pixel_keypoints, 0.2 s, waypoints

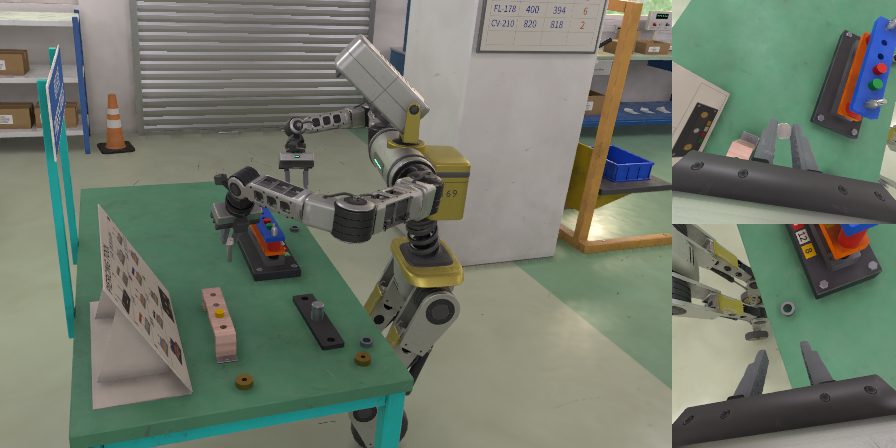R -128 -112 2128, 4 100 -6, -98 2 -20, 46. L -266 34 1619, -29 61 74, 87 -15 47, 20. Base. Camera 861, 6 -91 -40

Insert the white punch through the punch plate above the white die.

R459394500 L412453533406497529399498535 B500500500
